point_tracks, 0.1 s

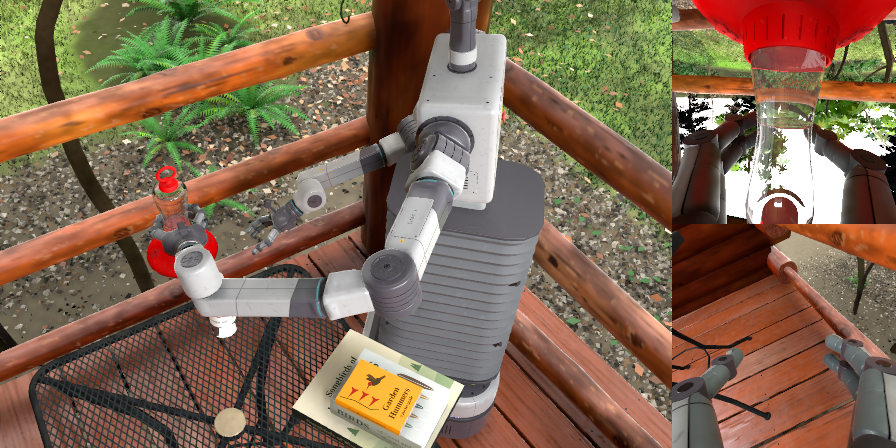R -255 52 2059, -78 60 19, -20 -53 83, 90, tips 0 -54 145, 12 53 147, -12 53 147. L -359 -18 1473, -38 -48 79, -92 27 -28, 46, tips 0 32 145, 12 -32 146, -12 -31 146. Camera 2127, 0 -72 -70
0: (282.6, 216.6, 2.036)
1: (255.0, 249.6, 2.014)
2: (251.5, 230.3, 2.105)
3: (0.000, -0.054, 0.145)
4: (0.012, 0.053, 0.147)
5: (-0.012, 0.053, 0.147)
10: (184.9, 242.0, 1.379)
11: (159.3, 218.8, 1.464)
12: (188.5, 211.0, 1.483)
13: (0.000, 0.032, 0.145)
14: (0.012, -0.032, 0.146)
15: (-0.012, -0.031, 0.146)

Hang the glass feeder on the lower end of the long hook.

0: (282.5, 216.6, 2.036)
1: (254.9, 249.6, 2.014)
2: (251.4, 230.3, 2.105)
4: (0.012, 0.053, 0.146)
5: (-0.012, 0.053, 0.146)
10: (196.4, 222.8, 1.413)
11: (174.8, 200.0, 1.501)
12: (197.0, 194.5, 1.515)
13: (0.000, 0.004, 0.135)
14: (0.012, -0.008, 0.140)
15: (-0.012, -0.008, 0.140)
